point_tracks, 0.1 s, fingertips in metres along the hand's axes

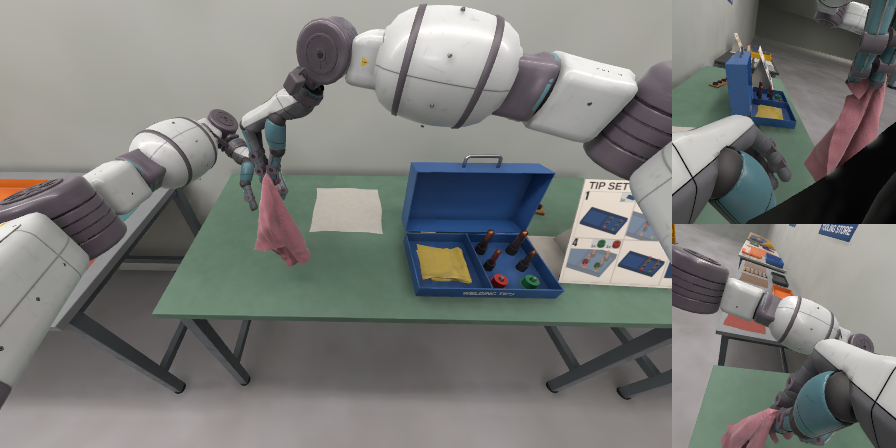R -139 -107 534, -7 82 57, -90 -30 31, 0, tips 22 53 154, 33 65 156, 6 62 154. L -205 -59 716, 6 100 -1, -100 6 -6, 32, tips 21 -32 153, 30 -84 154, 6 -84 154. Base. Head 0 44. Camera 647, 0 -72 -69
0: (263.9, 111.0, 0.465)
1: (272.9, 173.1, 0.531)
2: (265.1, 170.9, 0.537)
3 thumb: (0.022, 0.053, 0.154)
4 index: (0.033, 0.065, 0.156)
5 middle: (0.006, 0.062, 0.154)
10: (260.0, 159.9, 0.717)
11: (253.1, 202.8, 0.714)
12: (271.8, 201.8, 0.717)
13 thumb: (0.021, -0.032, 0.153)
14 index: (0.030, -0.084, 0.154)
15 middle: (0.006, -0.084, 0.154)
base: (0.000, 0.000, 0.000)
head: (0.000, 0.767)

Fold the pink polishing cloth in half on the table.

0: (263.9, 111.0, 0.465)
1: (272.9, 173.1, 0.530)
2: (265.1, 170.9, 0.537)
3 thumb: (0.024, 0.080, 0.144)
4 index: (0.029, 0.046, 0.148)
5 middle: (0.007, 0.055, 0.150)
13 thumb: (0.022, -0.032, 0.153)
